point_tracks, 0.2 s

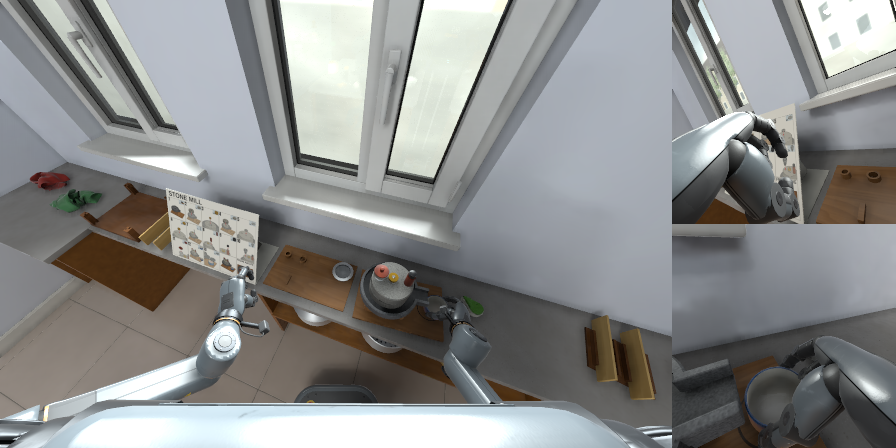R 360 295 786, -32 21 92, 86 -35 38, 50, tips 16 1 124, 28 91 125, 6 45 63, -14 43 56. L -253 184 678, 9 8 99, 37 92 -11, 13, tips 17 -26 108, 26 -67 109, 6 -44 75, -13 -40 67. Base. Head 0 50. Camera 849, 0 -64 -77
0: (467.4, 312.6, 0.675)
1: (430.8, 312.1, 0.772)
2: (444.4, 302.3, 0.799)
3: (0.016, 0.001, 0.124)
4: (0.028, 0.091, 0.125)
5: (0.006, 0.045, 0.063)
6: (-0.014, 0.043, 0.056)
10: (229.3, 292.6, 0.559)
11: (253.2, 288.9, 0.676)
12: (249.7, 278.5, 0.680)
13: (0.017, -0.026, 0.108)
14: (0.026, -0.067, 0.109)
15: (0.006, -0.044, 0.075)
16: (-0.013, -0.040, 0.067)
base: (0.000, 0.000, 0.000)
head: (0.002, 0.873)

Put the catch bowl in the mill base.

0: (462.8, 311.6, 0.681)
1: (428.6, 310.1, 0.782)
2: (439.3, 302.5, 0.802)
3: (0.017, 0.012, 0.124)
4: (0.027, 0.081, 0.126)
6: (-0.013, 0.042, 0.057)
10: (229.3, 292.7, 0.559)
11: (253.2, 288.9, 0.676)
12: (249.6, 278.5, 0.680)
13: (0.017, -0.025, 0.107)
15: (0.006, -0.044, 0.074)
16: (-0.013, -0.040, 0.066)
head: (0.005, 0.872)
